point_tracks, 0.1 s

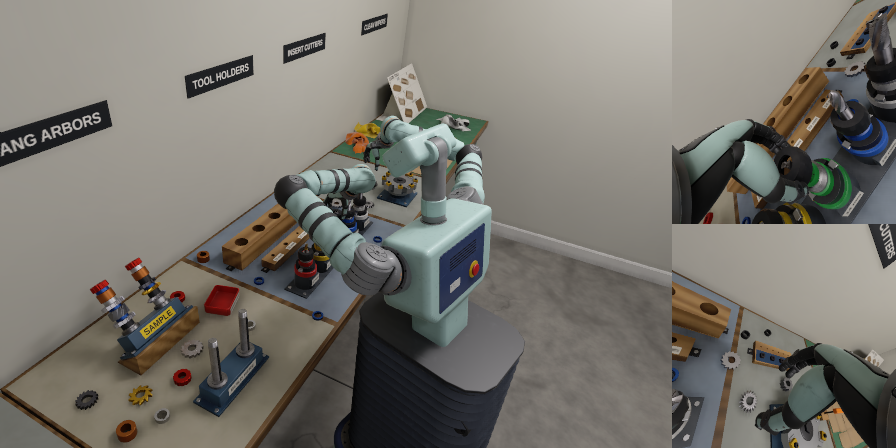R 137 -231 1775, -5 84 55, -44 -51 74, 58, tips 13 4 104, 20 74 106, 5 74 105. L 0 -35 1586, -6 84 54, 79 37 -48, 42, tips 12 -11 104, 20 -66 105, 5 -66 105. Base. Camera 1002, 6 -84 -55
0: (373.9, 133.4, 1.710)
1: (375.8, 167.1, 1.746)
2: (365.8, 158.7, 1.804)
3: (0.013, 0.004, 0.104)
4: (0.020, 0.074, 0.106)
5: (0.005, 0.074, 0.105)
10: (337.2, 181.7, 1.520)
11: (342.3, 216.0, 1.571)
12: (327.9, 209.5, 1.601)
13: (0.012, -0.011, 0.104)
14: (0.020, -0.066, 0.105)
15: (0.005, -0.066, 0.105)
base: (0.000, 0.000, 0.000)

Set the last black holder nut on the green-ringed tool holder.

0: (374.1, 133.4, 1.709)
1: (376.0, 167.2, 1.746)
2: (366.0, 158.7, 1.803)
3: (0.012, 0.004, 0.104)
4: (0.020, 0.074, 0.105)
5: (0.005, 0.074, 0.106)
10: (337.0, 186.9, 1.529)
11: (340.4, 220.0, 1.583)
12: (329.5, 215.0, 1.606)
13: (0.014, -0.032, 0.101)
14: (0.019, -0.055, 0.103)
15: (0.005, -0.054, 0.102)
